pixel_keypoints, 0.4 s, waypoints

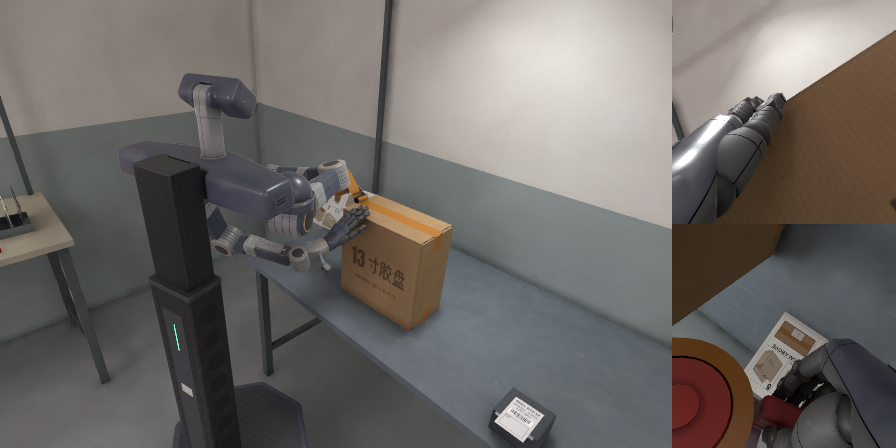R -36 -146 1672, 82 -34 46, 14 90 42, 17, tips 15 28 125, 21 60 125, 4 61 125, -13 63 122, -27 63 109. L 88 48 1471, 79 12 60, -35 89 28, 29, tips 55 -104 74, 27 -143 97, 4 -153 102, -18 -145 97, -40 -123 85. Base. Camera 996, 2 -89 -46

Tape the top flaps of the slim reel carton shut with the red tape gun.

R466468505490449508492457503t506531488i500496499m500494497r500493498l500494498 L498515505522529503526514506t500500500i500500500m500500500r501500501l501514512 B499500500
